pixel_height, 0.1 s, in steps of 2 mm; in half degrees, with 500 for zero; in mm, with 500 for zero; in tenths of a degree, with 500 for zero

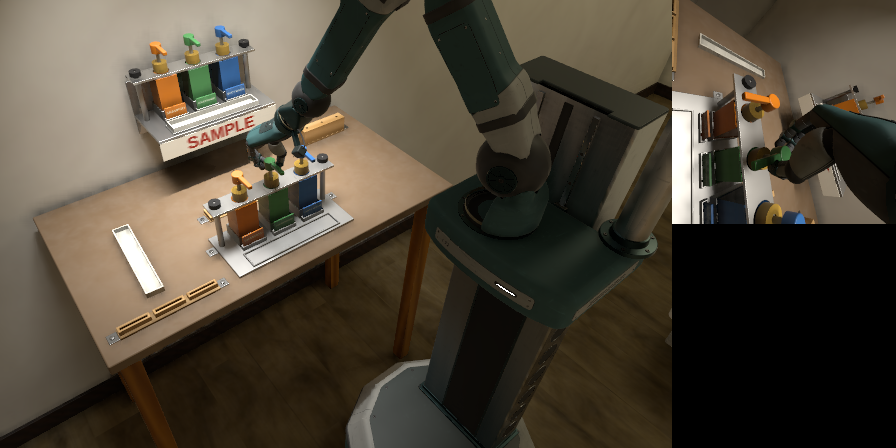R -140 697 961, 6 97 25, -97 0 23, 20, tips 14 29 124, 21 63 125, 4 64 126. Base. Camera 1720, 1 67 74, 100 -2 0

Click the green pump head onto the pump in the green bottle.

R268162513500500500486t500500499i500500499m499500500
